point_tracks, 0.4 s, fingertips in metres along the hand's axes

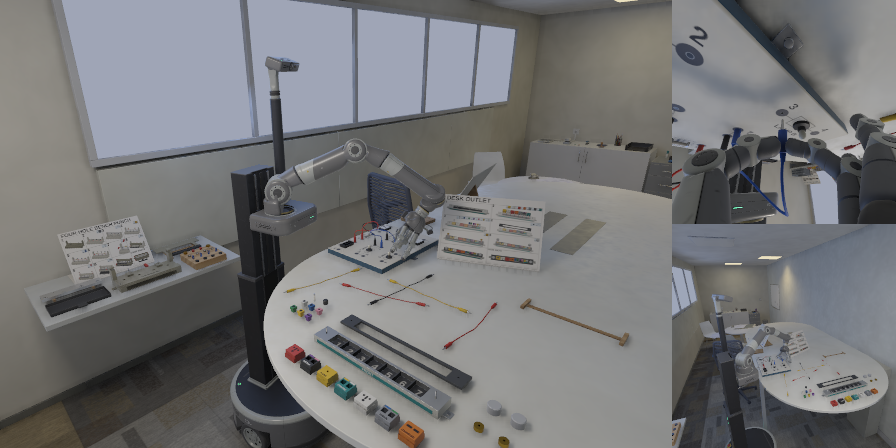R 267 95 1818, -58 78 22, 3 29 -96, 4, tips 0 -16 158, 30 94 176, 0 12 160, -30 95 176. Base. Camera 798, -2 -94 -35
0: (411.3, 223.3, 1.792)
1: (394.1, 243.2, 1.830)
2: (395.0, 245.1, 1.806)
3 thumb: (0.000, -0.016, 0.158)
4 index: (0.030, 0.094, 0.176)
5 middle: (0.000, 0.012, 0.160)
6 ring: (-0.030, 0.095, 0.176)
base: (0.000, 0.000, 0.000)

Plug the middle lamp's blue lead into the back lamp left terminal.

0: (411.0, 224.5, 1.794)
1: (393.9, 244.6, 1.830)
2: (394.7, 246.1, 1.811)
3 thumb: (0.000, -0.002, 0.148)
4 index: (0.030, 0.095, 0.176)
5 middle: (0.000, -0.010, 0.146)
